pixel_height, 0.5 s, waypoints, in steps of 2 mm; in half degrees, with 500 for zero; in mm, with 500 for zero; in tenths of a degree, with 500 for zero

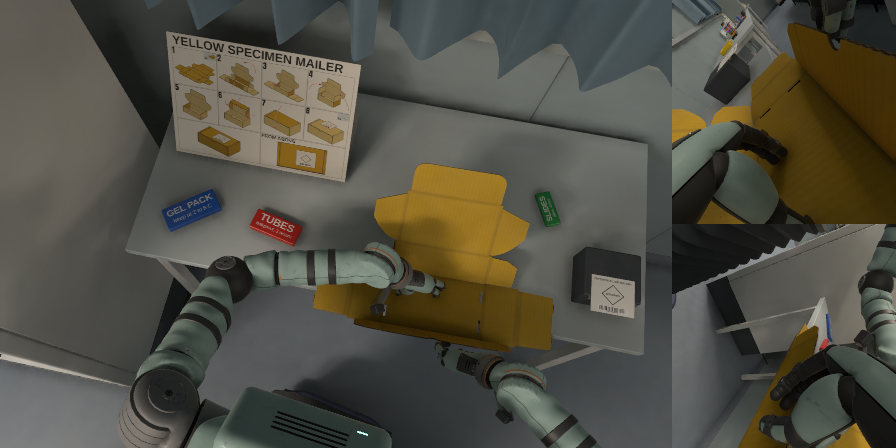R 247 1214 172, 9 89 44, -97 -2 23, 15, tips 13 25 104, 18 53 106, 4 53 105. L 183 1256 305, 1 100 0, -100 1 0, 71, tips 12 2 105, 18 -81 105, 4 -82 105. Base. Camera 2070, 0 94 35, 100 0 0

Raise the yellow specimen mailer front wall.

R455330433476526515500t500499500i500500500m499500500 L415293403499500502481t501488501i500507501m500505500 B500500500
